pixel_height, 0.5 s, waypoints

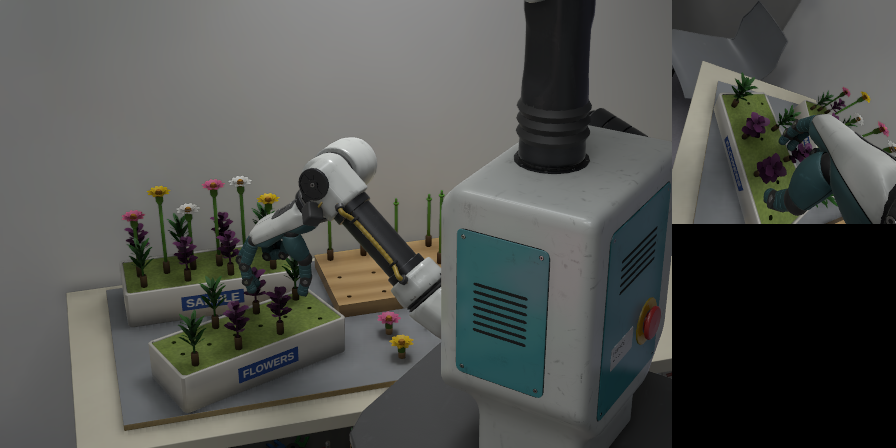R -105 833 1428, 0 100 0, -96 0 27, 61, tips 14 9 124, 24 85 125, 6 85 126, -10 41 63, -22 40 57. Base. Camera 989, -1 46 89, 100 2 0

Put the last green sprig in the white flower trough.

R317257176500486500501t500499500i500500500m500501500r500500503l500500502 B500500500
